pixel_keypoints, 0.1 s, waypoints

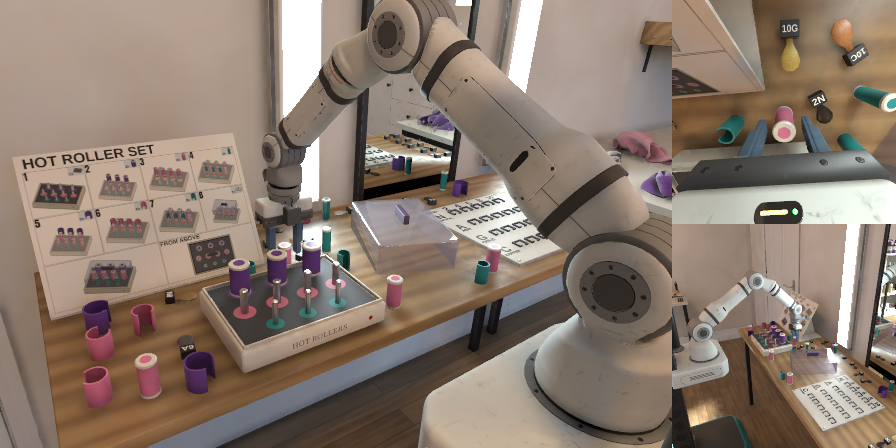R -111 57 1033, -4 91 42, 84 -20 50, 49. Base. Camera 533, 3 -91 -41

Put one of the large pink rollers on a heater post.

R448461500440541507456535493
